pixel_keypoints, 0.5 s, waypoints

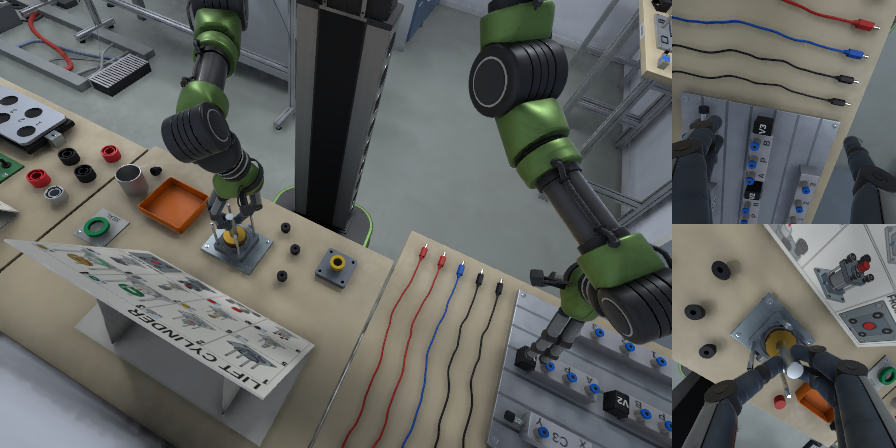R -208 -10 730, -28 61 74, -87 16 -46, 6, tips 0 -8 144, 12 15 146, -12 15 146. L 372 168 646, -11 56 82, 35 -75 55, 126, tips 0 75 145, 12 -74 147, -12 -74 147. Base. Camera 726, 10 -56 -82

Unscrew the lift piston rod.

R399425513403488507395494506t500517491i500483493m500484493 L747597500 B500500500
